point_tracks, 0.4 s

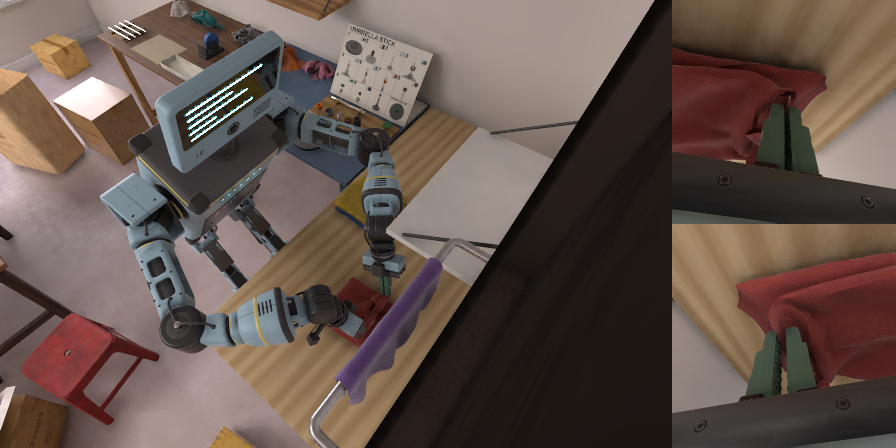R 64 286 1018, 49 47 73, -69 -30 66, 7. L 145 194 1082, 12 88 45, 84 16 -52, 2. Base. Camera 1854, -4 -58 -81
0: (336.9, 314.4, 0.930)
1: (361.9, 329.7, 1.009)
2: (354.7, 324.9, 1.027)
10: (382.4, 254.8, 1.028)
11: (388.3, 290.6, 1.076)
12: (381.3, 288.6, 1.088)
base: (0.000, 0.000, 0.000)

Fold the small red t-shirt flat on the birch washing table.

0: (339.8, 320.8, 0.953)
1: (364.0, 335.4, 1.032)
2: (357.0, 330.6, 1.050)
10: (383.9, 261.7, 1.052)
11: (389.4, 296.2, 1.101)
12: (383.3, 294.5, 1.111)
